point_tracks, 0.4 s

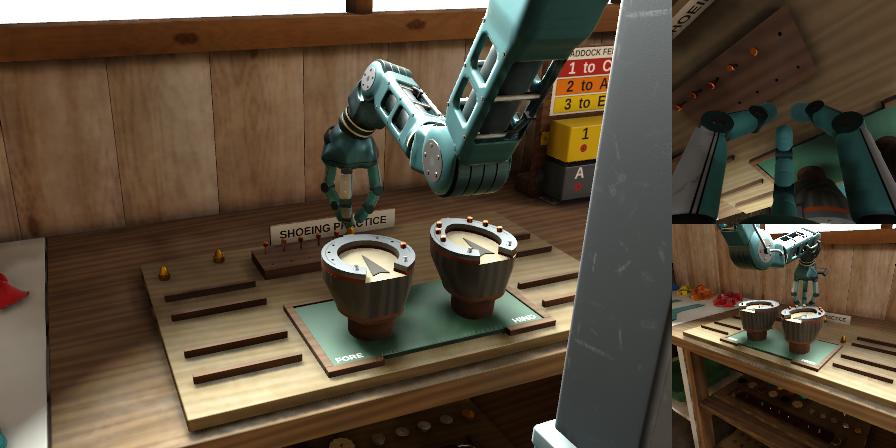R 24 -15 1170, 0 93 37, 77 23 -60, 17, tips 0 -17 153, 14 8 153, -15 8 152. Base. Camera 1417, 0 -92 -38
0: (349.5, 146.6, 1.126)
1: (340.8, 212.0, 1.181)
2: (357.4, 216.8, 1.159)
3: (0.000, -0.017, 0.153)
4: (0.014, 0.008, 0.153)
5: (-0.015, 0.008, 0.152)
base: (0.000, 0.000, 0.000)

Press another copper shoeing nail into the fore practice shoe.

0: (336.9, 151.5, 1.188)
1: (329.0, 213.0, 1.244)
2: (344.5, 217.8, 1.223)
4: (0.014, 0.009, 0.153)
5: (-0.014, 0.009, 0.153)
